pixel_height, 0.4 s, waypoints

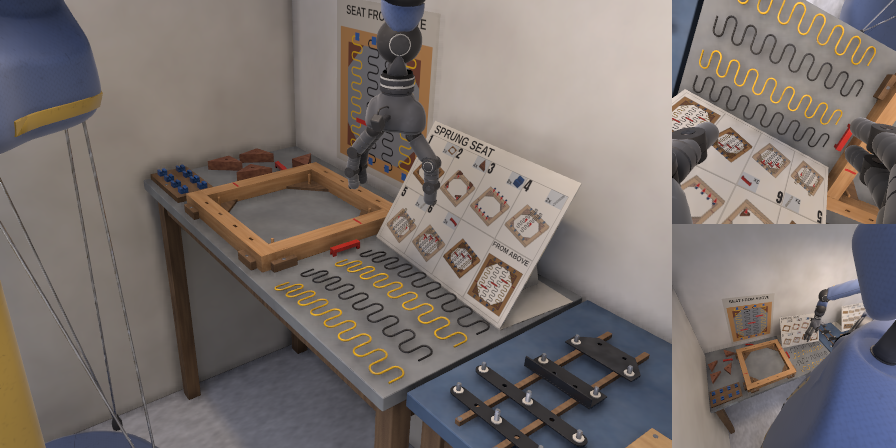R 107 460 1084, 0 100 0, -84 0 55, 130, tips 0 -77 177, 15 75 178, -15 75 178. Base. Camera 696, 0 45 89, 100 0 0

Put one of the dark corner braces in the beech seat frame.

R387180238500497500483t500511500i500490500m500490500 B500500500
